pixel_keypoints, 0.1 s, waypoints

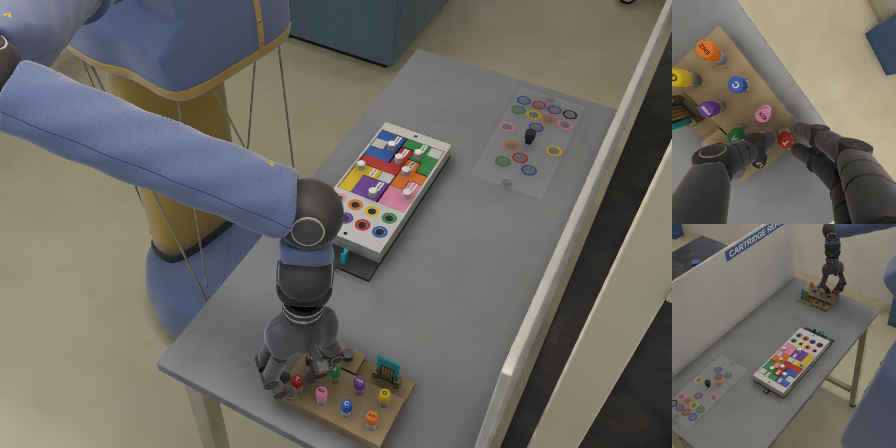R -59 247 1135, -7 69 72, -94 20 -28, 19, tips 0 -21 177, 15 20 178, -15 20 178. Base. Camera 1916, 1 -68 -74

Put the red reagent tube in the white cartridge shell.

R465664499471724498454731500t500505500i500495500m500495500 B500501500
